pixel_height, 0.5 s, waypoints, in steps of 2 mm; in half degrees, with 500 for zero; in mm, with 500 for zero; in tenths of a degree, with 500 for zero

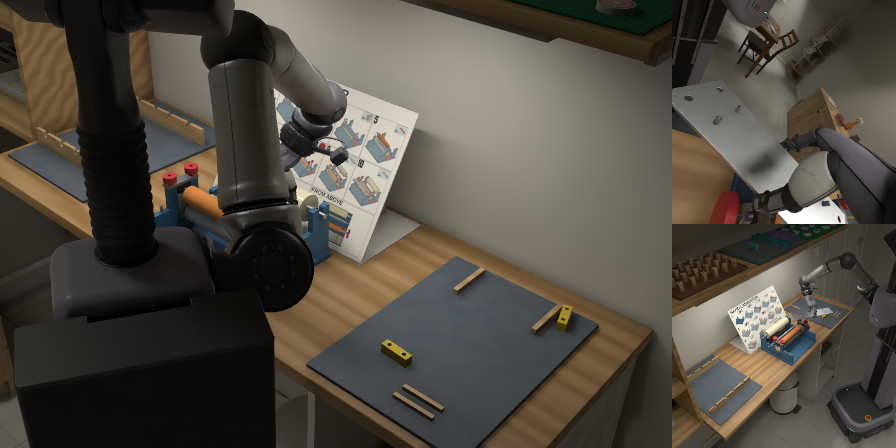R -90 726 1170, 1 100 -1, -95 0 -32, 63, tips 12 4 105, 20 80 107, 5 79 105, -8 36 47. Base. Camera 1779, 1 54 84, 100 -2 0

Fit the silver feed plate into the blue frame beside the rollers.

R195172542501446502485t500520499i500495501m500487499r500500500 B500500500
